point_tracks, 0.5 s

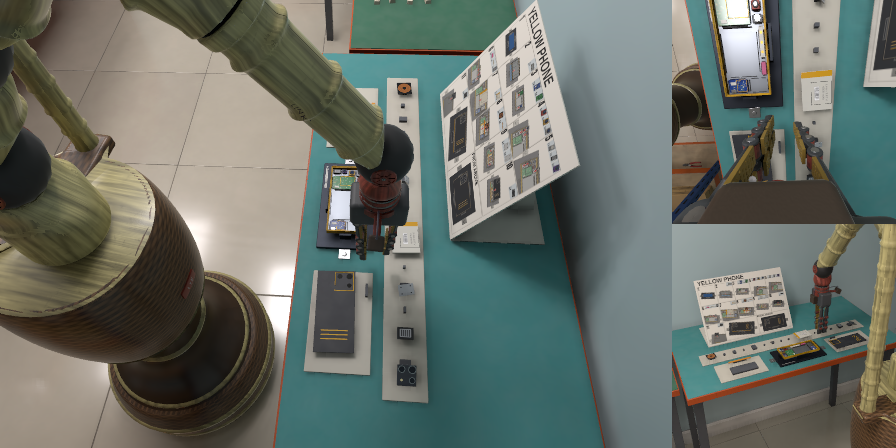R 74 42 853, 3 49 87, 100 4 -6, 31. Base. Camera 835, -3 -50 -86
0: (377.0, 212.6, 0.748)
1: (360.7, 244.3, 0.854)
2: (387.4, 245.4, 0.851)
base: (0.000, 0.000, 0.000)

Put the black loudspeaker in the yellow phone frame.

0: (408.9, 281.3, 0.694)
1: (385.1, 306.4, 0.800)
2: (418.6, 308.0, 0.796)
